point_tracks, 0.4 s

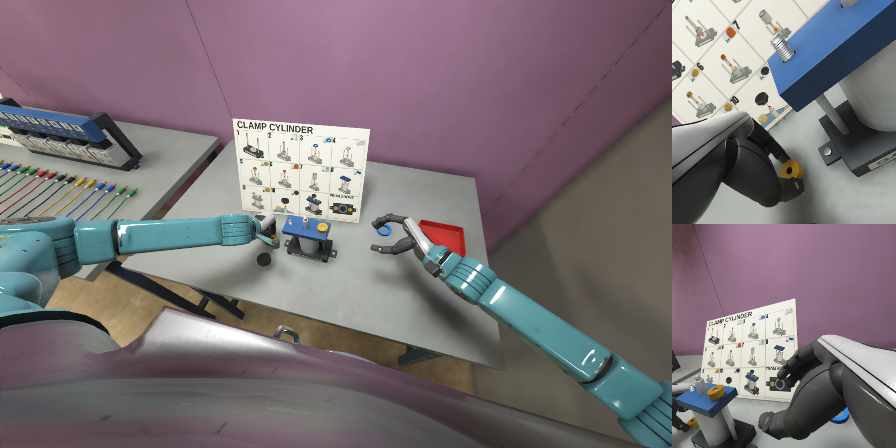R 104 30 568, -84 11 54, 15 -90 41, 46, tips 15 16 124, 21 77 125, 4 77 125. L -206 44 722, 0 59 81, -7 81 -59, 11, tips 15 -29 124, 15 -64 125, 7 -45 62. Base. Head 14 54. Camera 634, 0 -58 -81
0: (425.7, 230.5, 0.504)
1: (374.9, 247.0, 0.555)
2: (376.8, 223.0, 0.582)
3: (0.015, 0.016, 0.124)
4: (0.021, 0.077, 0.125)
5: (0.004, 0.077, 0.125)
10: (261.2, 213.6, 0.625)
11: (269.9, 240.9, 0.713)
12: (272.1, 232.8, 0.731)
13: (0.015, -0.029, 0.124)
14: (0.015, -0.064, 0.125)
15: (0.007, -0.045, 0.062)
base: (0.000, 0.000, 0.000)
head: (0.249, 0.948)

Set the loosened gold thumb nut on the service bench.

0: (425.7, 230.4, 0.504)
1: (374.9, 246.9, 0.555)
2: (376.8, 223.0, 0.582)
4: (0.021, 0.078, 0.125)
5: (0.004, 0.077, 0.126)
10: (261.6, 214.7, 0.629)
11: (270.3, 241.7, 0.717)
12: (272.5, 233.5, 0.735)
13: (0.015, -0.028, 0.124)
14: (0.015, -0.066, 0.125)
